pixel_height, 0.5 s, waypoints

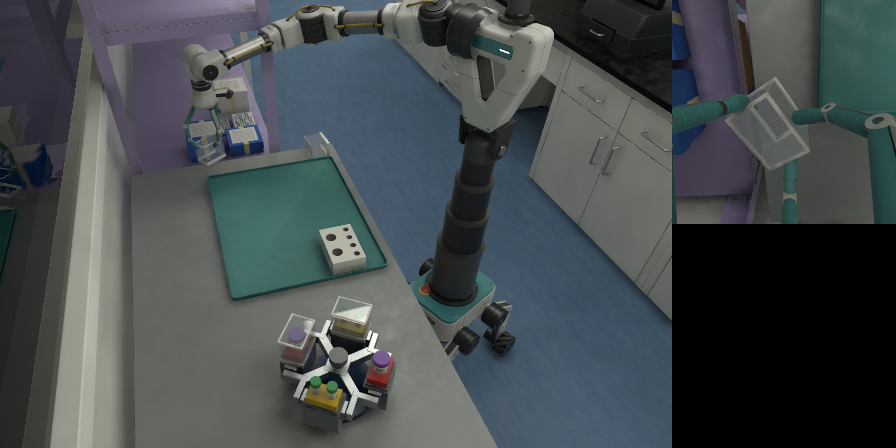R -408 947 1469, 0 100 0, -27 0 -96, 61, tips 0 -46 199, 14 8 195, -38 30 199. Base. Camera 1054, 1 66 75, 100 -1 0

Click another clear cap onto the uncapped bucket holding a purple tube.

R211142109500500500485t500523496i499500499m520468494 B537585501
